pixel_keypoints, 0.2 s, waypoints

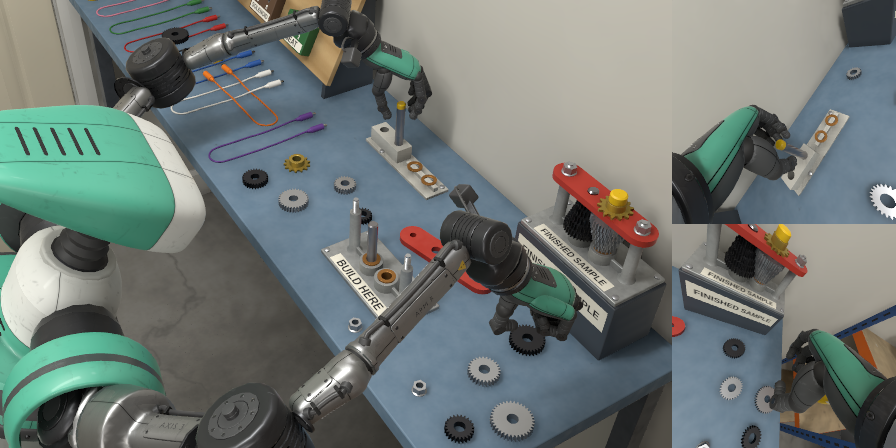R 253 137 1139, -2 74 67, 98 -11 15, 24, tips 17 20 107, 16 74 107, 6 44 74, -10 40 66, -21 39 60. L 113 -199 1550, 5 74 67, -100 8 0, 30, tips 15 -24 124, 21 -69 126, 4 -69 125, -12 -70 122, -27 -72 109. Base. Camera 1001, 1 -74 -67

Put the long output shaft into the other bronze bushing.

R709558500674659500710652500t500500500i500500500m500500500r500500500l500500500 L562243500552332500574329500t500494500i500506500m500505500r500505500l500505500 B500500500
